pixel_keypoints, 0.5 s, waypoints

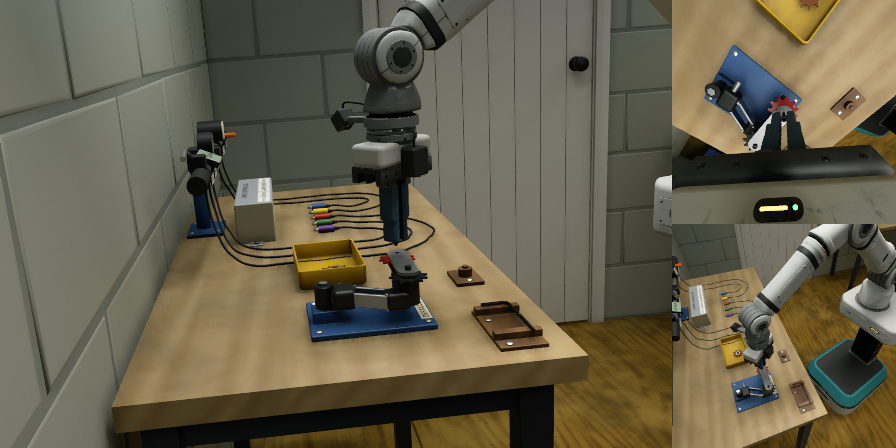R 78 9 951, 6 97 25, 65 -23 72, 7. Camera 352, -7 -97 -25

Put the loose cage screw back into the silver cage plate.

R555382501555520503563515498
